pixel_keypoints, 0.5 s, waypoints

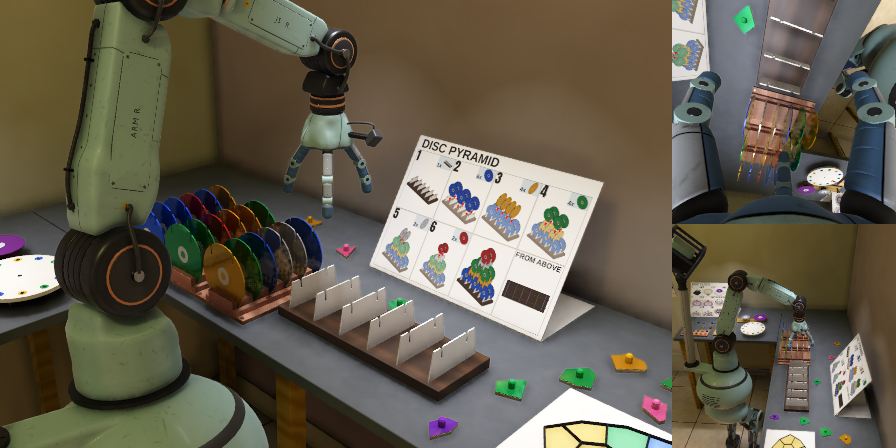R -15 -53 1312, -1 92 38, -86 19 -47, 142, tips 0 -82 147, 71 41 147, -71 41 147. Base. Camera 687, 1 -92 -38

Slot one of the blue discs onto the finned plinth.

R491356499529443499450466499 B535470500
